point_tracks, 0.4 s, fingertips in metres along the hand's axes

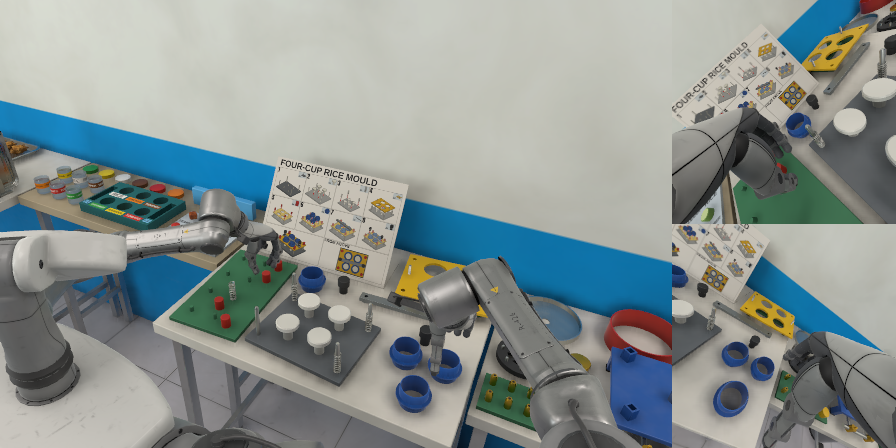R 208 239 970, -3 85 52, 51 -43 74, 104, tips 9 -10 133, 25 112 135, 7 113 135, -11 113 131. L -186 107 1290, -3 85 52, -69 36 -62, 31, tips 15 -27 134, 26 -74 135, 7 -74 135, -11 -44 71. Base. Camera 893, 3 -85 -52
0: (450.9, 297.8, 0.907)
1: (430.0, 366.4, 0.924)
2: (452.6, 327.1, 1.015)
3 thumb: (0.009, -0.010, 0.133)
4 index: (0.025, 0.112, 0.135)
5 middle: (0.007, 0.113, 0.135)
6 ring: (-0.011, 0.113, 0.131)
10: (260.8, 225.1, 1.227)
11: (255.3, 268.7, 1.274)
12: (270.8, 260.6, 1.306)
13 thumb: (0.015, -0.027, 0.134)
14 index: (0.026, -0.074, 0.135)
15 middle: (0.007, -0.074, 0.135)
16 ring: (-0.011, -0.044, 0.071)
base: (0.000, 0.000, 0.000)

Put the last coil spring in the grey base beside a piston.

0: (450.8, 297.7, 0.908)
1: (429.9, 366.3, 0.924)
2: (452.5, 327.0, 1.016)
10: (237.7, 229.2, 1.235)
11: (231.8, 271.1, 1.287)
12: (250.7, 265.7, 1.309)
13 thumb: (0.015, -0.026, 0.134)
14 index: (0.025, -0.073, 0.135)
16 ring: (-0.011, -0.044, 0.070)
